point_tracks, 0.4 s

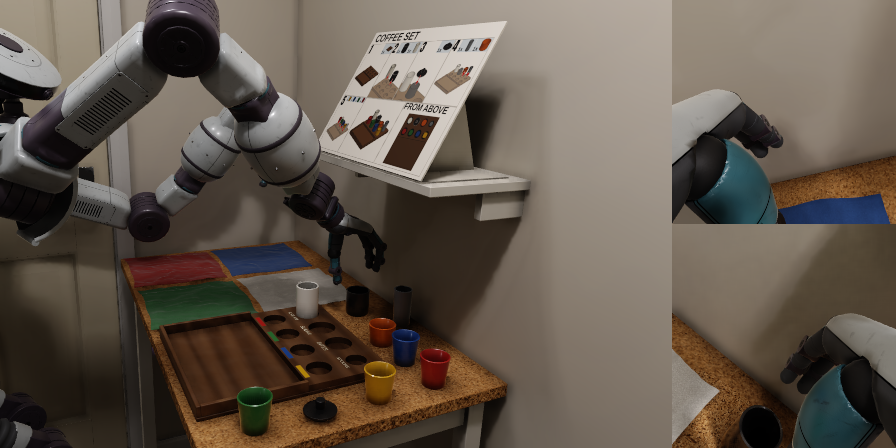R 46 110 1360, 8 94 34, 79 -27 55, 86, tips 21 5 153, 30 111 154, 5 111 154. L -158 -135 1680, -4 97 26, -71 16 -69, 119, tips 21 13 152, 30 -130 154, 6 -130 154. Base. Camera 570, 4 -97 -26
0: (350.2, 221.9, 1.319)
1: (336.6, 275.5, 1.331)
2: (370.5, 261.7, 1.389)
3: (0.021, 0.005, 0.153)
4: (0.030, 0.111, 0.154)
5: (0.005, 0.111, 0.154)
10: (282.4, 137.4, 1.649)
11: (263.4, 180.3, 1.632)
12: (299.4, 175.5, 1.728)
13: (0.021, 0.013, 0.152)
14: (0.030, -0.130, 0.154)
15: (0.006, -0.130, 0.154)
base: (0.000, 0.000, 0.000)

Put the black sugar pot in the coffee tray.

0: (350.4, 222.7, 1.325)
1: (336.4, 276.1, 1.335)
2: (370.4, 262.7, 1.394)
10: (282.3, 137.5, 1.650)
11: (263.4, 180.3, 1.632)
12: (299.3, 175.6, 1.728)
